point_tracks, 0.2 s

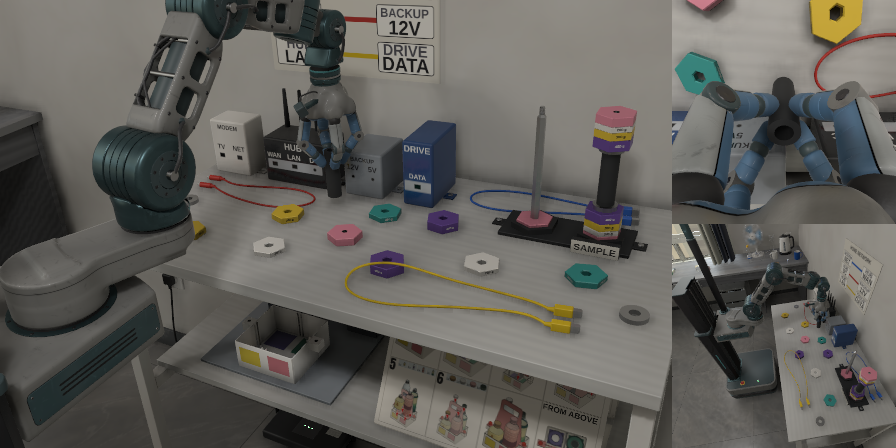R -8 -133 1407, 7 88 47, -27 -43 86, 21, tips 0 -20 155, 20 0 155, 0 20 156, -20 0 155. Base. Camera 1442, -7 -88 -47
0: (326.3, 100.4, 1.351)
1: (333.7, 160.9, 1.389)
2: (328.3, 153.9, 1.425)
3: (0.000, -0.020, 0.155)
4: (0.020, 0.000, 0.155)
5: (0.000, 0.020, 0.156)
6: (-0.020, 0.000, 0.155)
base: (0.000, 0.000, 0.000)

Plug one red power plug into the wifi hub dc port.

0: (324.3, 88.7, 1.336)
1: (330.7, 149.0, 1.380)
2: (327.4, 144.6, 1.403)
3: (0.000, 0.003, 0.142)
4: (-0.014, 0.000, 0.132)
5: (0.000, -0.014, 0.132)
6: (0.014, 0.000, 0.132)
